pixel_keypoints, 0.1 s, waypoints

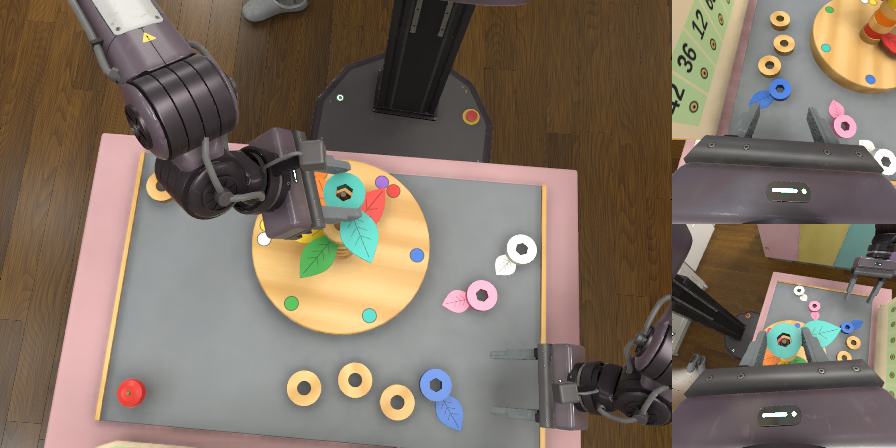R 9 -39 729, 66 3 75, 22 95 -23, 49. L 244 235 901, -68 14 72, 5 -97 24, 68. Base. Camera 1044, 0 -24 -97

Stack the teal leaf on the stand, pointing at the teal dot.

R432440514501418510511487513 L719746508644693507644785507 B500500500
